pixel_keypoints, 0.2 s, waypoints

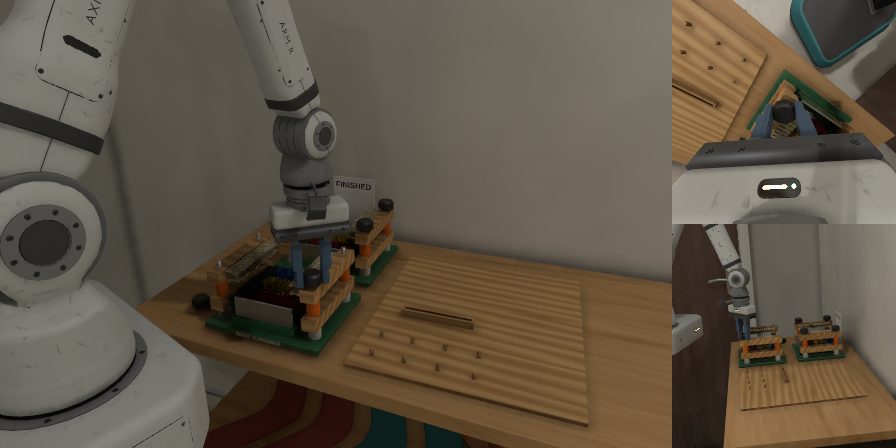R -37 81 769, 3 93 37, -96 12 -24, 30. Camera 491, -2 -93 -38

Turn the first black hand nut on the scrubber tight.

R471467499491581474457569525
